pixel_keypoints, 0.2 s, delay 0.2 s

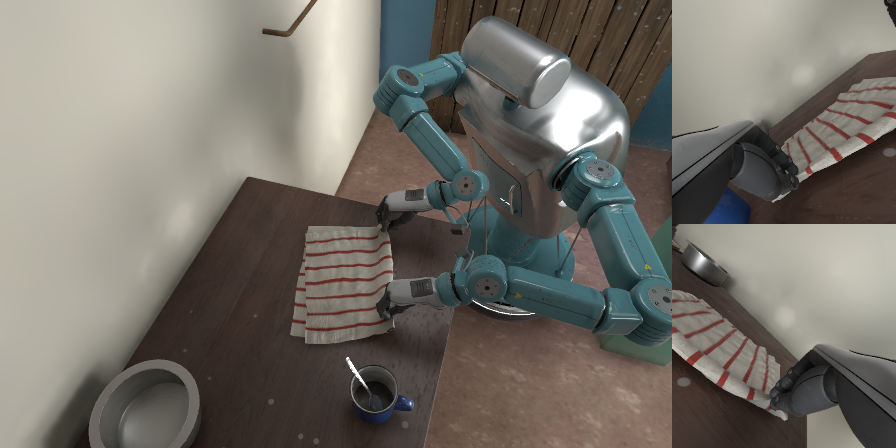R 119 5 1080, -33 56 76, -93 -33 -16, 0, tips 15 40 125, 22 49 125, 4 49 126. L 107 178 944, -34 57 75, 94 18 29, 0, tips 15 -35 125, 22 -47 125, 4 -47 125. Camera 903, -5 -62 -78

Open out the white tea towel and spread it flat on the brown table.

R576464513558511512551507512t502514495i498493498m501495497 L585594514563633514555632514t502485495i497509496m500503498
